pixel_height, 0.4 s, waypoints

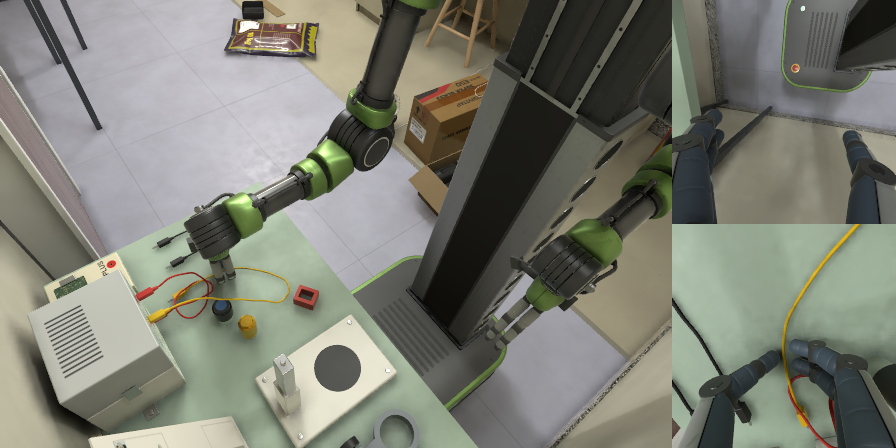R -212 858 501, 1 100 -2, 45 -2 -89, 11, tips 0 -13 144, 12 14 145, -12 15 145. L 391 802 364, -16 98 -11, 79 20 58, 126, tips 0 75 145, 12 -74 147, -12 -74 147. Base. Camera 873, 4 81 59, 100 -4 0

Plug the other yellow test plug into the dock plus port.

R220268014500500500498t500501503i500499502m500498502 L518320071 B500500500
